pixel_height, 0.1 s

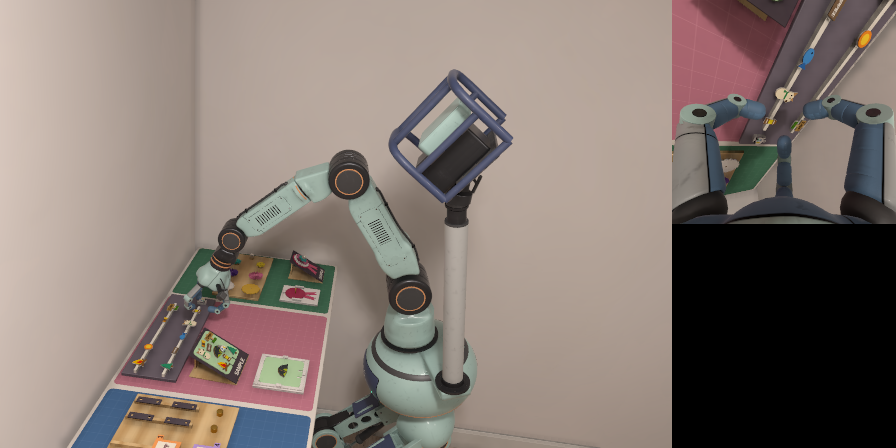R -284 919 1300, -36 93 0, -93 -36 11, 46, tips 0 -31 133, 27 15 132, -26 16 133. Base. Camera 1004, 5 43 90, 99 -11 0

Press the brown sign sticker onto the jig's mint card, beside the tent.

R186300078502499485501t500500500i500500500m500500500 B500500500
